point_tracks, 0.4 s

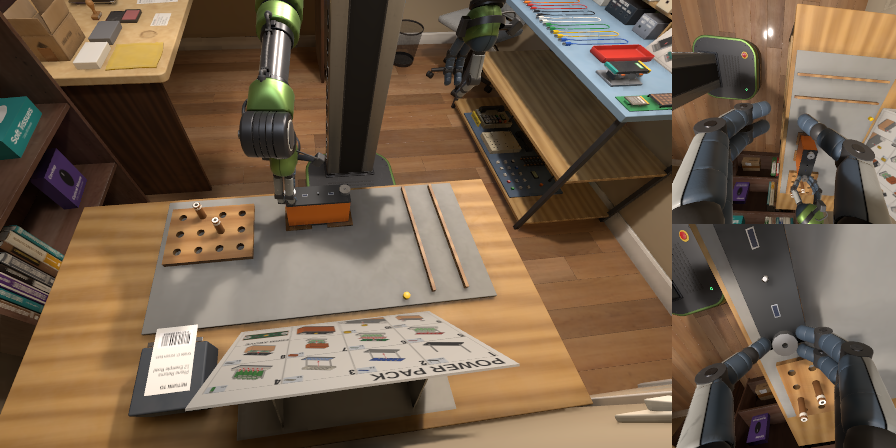R -109 -79 718, -2 56 83, -7 83 -56, 27, tips 0 -23 145, 12 21 146, -12 21 146. L 266 -307 667, -5 55 84, 11 84 -54, 30, tips 0 24 145, 12 -23 146, -12 -23 147. Base. Camera 688, 3 -55 -84
0: (282.6, 151.7, 0.619)
1: (290.5, 182.3, 0.732)
2: (287.3, 197.6, 0.705)
3: (0.000, -0.023, 0.145)
4: (0.012, 0.021, 0.146)
5: (-0.012, 0.021, 0.146)
10: (480.6, 23.8, 0.567)
11: (459.9, 90.3, 0.654)
12: (452.5, 77.0, 0.680)
13: (0.000, 0.024, 0.145)
14: (0.012, -0.023, 0.146)
15: (-0.012, -0.023, 0.147)
base: (0.000, 0.000, 0.000)

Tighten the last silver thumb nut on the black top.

0: (282.2, 151.6, 0.617)
1: (279.6, 185.6, 0.723)
2: (296.7, 193.5, 0.711)
4: (0.012, 0.022, 0.146)
5: (-0.012, 0.022, 0.146)
10: (480.7, 23.6, 0.567)
11: (460.0, 90.2, 0.654)
12: (452.6, 76.9, 0.681)
13: (0.000, 0.023, 0.145)
14: (0.012, -0.022, 0.146)
